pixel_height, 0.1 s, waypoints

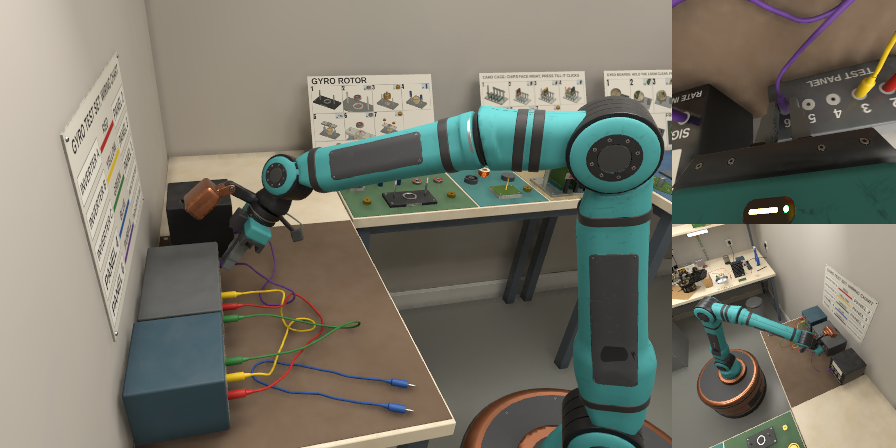R -200 600 839, -56 82 -13, 22 0 -97, 16. Base. Camera 663, 2 51 86, 100 -4 0

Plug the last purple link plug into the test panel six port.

R228260064499500501507 B499500500
